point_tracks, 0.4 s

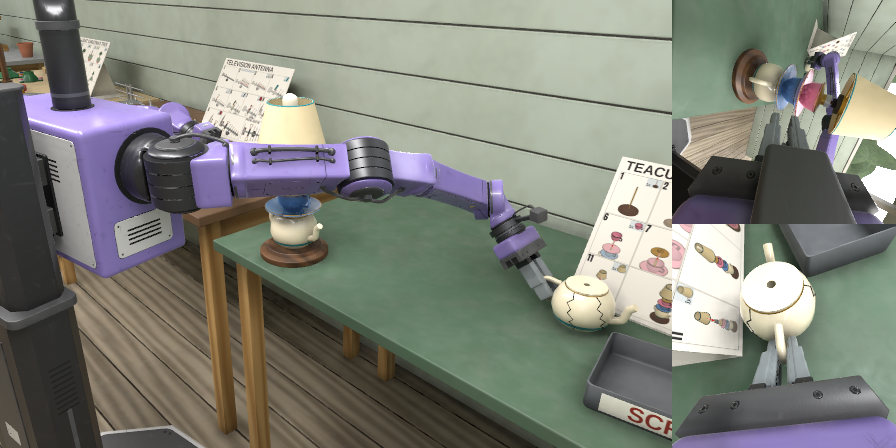R 410 128 1104, 50 85 -18, -71 28 -64, 14. L -244 -139 1351, 78 56 -29, 34 -76 -55, 14. Base. Camera 594, 0 -92 -40
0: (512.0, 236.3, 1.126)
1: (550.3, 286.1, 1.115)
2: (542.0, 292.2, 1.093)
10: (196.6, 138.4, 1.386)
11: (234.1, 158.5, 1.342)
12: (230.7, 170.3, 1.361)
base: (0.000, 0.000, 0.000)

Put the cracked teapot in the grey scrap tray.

0: (513.3, 227.6, 1.119)
1: (550.2, 278.8, 1.103)
2: (545.3, 282.4, 1.090)
10: (196.5, 138.4, 1.386)
11: (234.1, 158.5, 1.342)
12: (230.6, 170.3, 1.361)
